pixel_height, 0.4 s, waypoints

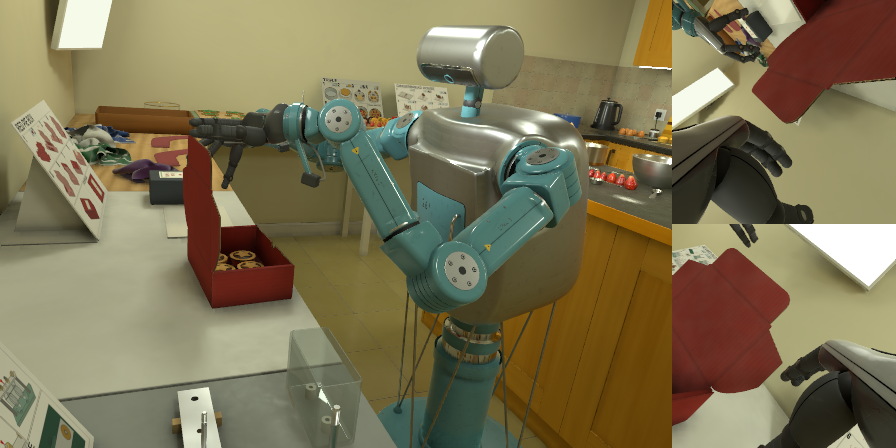R -265 289 1158, -35 84 -41, -52 -54 -66, 91, tips 15 -7 124, 21 96 127, 4 101 125. L -199 131 803, -91 0 -41, 41 -15 -90, 45, tips 15 -17 124, 21 -77 125, 4 -77 125. Base. Camera 458, 3 31 95, 100 -10 0

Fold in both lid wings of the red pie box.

R188163193481515520493t500508502i500503499m500497500 L189126318501498499501t500500500i500500500m500500500 B500500500
